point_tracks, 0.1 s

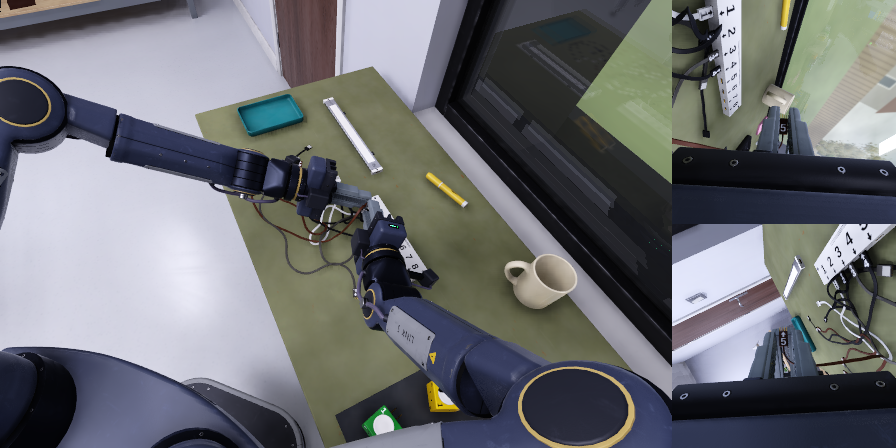R 67 -24 690, -7 -65 76, -32 74 60, 17. L 53 -48 711, 94 20 26, 32 -74 -59, 9. Camera 702, 3 -54 -84
0: (380.2, 255.6, 0.599)
1: (373.8, 203.0, 0.679)
2: (366.5, 217.8, 0.701)
10: (303.0, 184.5, 0.680)
11: (364.9, 192.8, 0.703)
12: (359.6, 204.3, 0.720)

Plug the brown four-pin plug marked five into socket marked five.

0: (379.5, 252.7, 0.603)
1: (373.3, 200.9, 0.684)
2: (366.1, 215.6, 0.706)
10: (302.8, 184.5, 0.680)
11: (364.0, 194.6, 0.705)
12: (360.2, 202.6, 0.717)
